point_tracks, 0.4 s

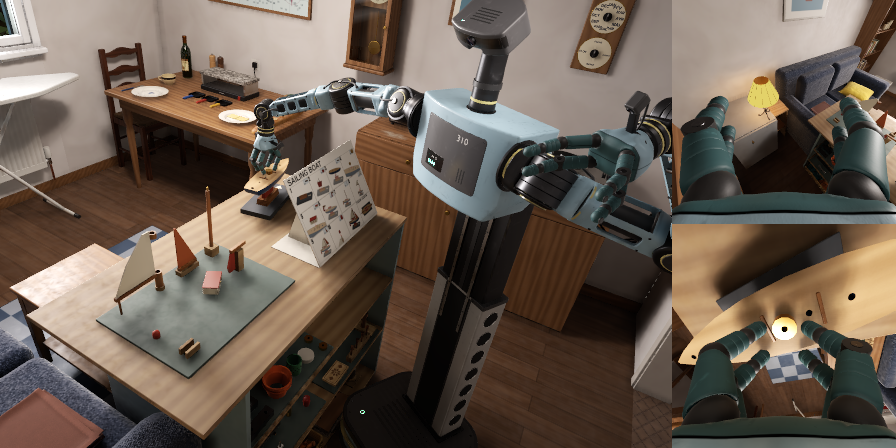R -261 -211 1746, -8 84 54, -68 35 -65, 35, tips 18 -26 131, 19 25 131, -19 25 131, -19 -25 131. L 324 -61 664, -89 42 -18, -40 -54 74, 112, tips 19 66 131, 19 -66 131, -19 -66 131, -19 66 131. Base. Camera 924, 8 -84 -54
0: (264.9, 136.3, 1.681)
1: (270.6, 164.5, 1.764)
2: (259.2, 168.5, 1.728)
3: (0.018, -0.026, 0.131)
4: (0.019, 0.025, 0.131)
5: (-0.019, 0.025, 0.131)
6: (-0.019, -0.025, 0.131)
10: (629.1, 147.5, 0.686)
11: (530.4, 159.7, 0.712)
12: (601.7, 203.8, 0.615)
13: (0.019, 0.066, 0.131)
14: (0.019, -0.066, 0.131)
15: (-0.019, -0.066, 0.131)
16: (-0.019, 0.066, 0.131)
base: (0.000, 0.000, 0.000)

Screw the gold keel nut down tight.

0: (263.2, 138.4, 1.665)
1: (261.6, 165.5, 1.751)
2: (265.0, 172.0, 1.709)
5: (-0.019, 0.024, 0.131)
10: (629.1, 147.6, 0.686)
11: (530.4, 159.7, 0.712)
12: (601.6, 204.0, 0.615)
